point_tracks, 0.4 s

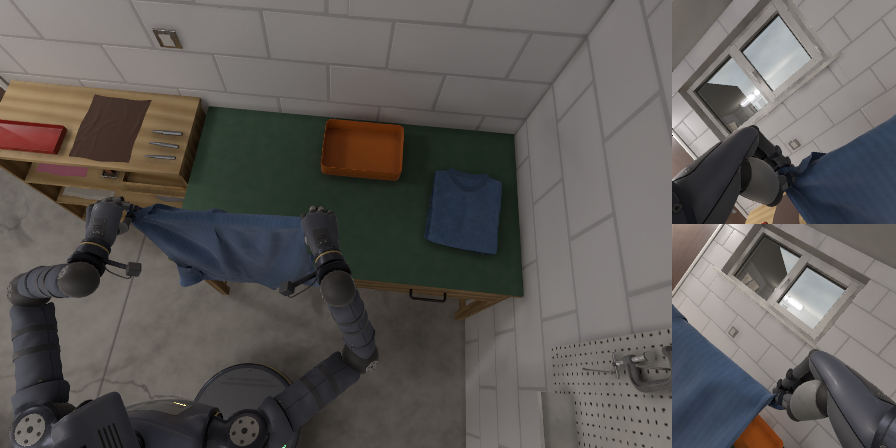R -65 -10 979, -17 -23 96, -22 -94 -27, 0, tips 14 44 123, 23 51 126, 3 48 126, -12 47 122, -27 49 110. L -495 -36 989, 4 -26 97, -5 96 26, 0, tips 17 -37 122, 22 -48 125, 4 -43 124, -13 -47 121, -28 -49 109. Base. Camera 2361, 0 -36 -93
0: (313.6, 231.8, 0.864)
1: (308.8, 222.9, 0.981)
2: (306.8, 215.1, 0.976)
3: (0.014, 0.044, 0.123)
4: (0.023, 0.051, 0.126)
5: (0.003, 0.048, 0.126)
6: (-0.012, 0.047, 0.122)
7: (-0.027, 0.049, 0.110)
10: (102.2, 220.4, 0.873)
11: (131.6, 212.1, 0.991)
12: (131.0, 204.1, 0.986)
13: (0.017, -0.037, 0.122)
14: (0.022, -0.048, 0.125)
15: (0.004, -0.043, 0.124)
16: (-0.013, -0.047, 0.121)
17: (-0.028, -0.049, 0.109)
base: (0.000, 0.000, 0.000)

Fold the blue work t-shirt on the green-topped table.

0: (313.7, 231.8, 0.863)
1: (309.0, 223.0, 0.981)
2: (307.0, 215.2, 0.976)
3: (0.022, 0.083, 0.097)
4: (0.017, 0.023, 0.110)
5: (0.006, 0.035, 0.118)
7: (-0.028, 0.050, 0.110)
10: (102.1, 220.4, 0.872)
11: (131.5, 212.2, 0.991)
12: (130.8, 204.0, 0.986)
13: (0.021, -0.073, 0.101)
14: (0.017, -0.023, 0.111)
15: (0.006, -0.035, 0.118)
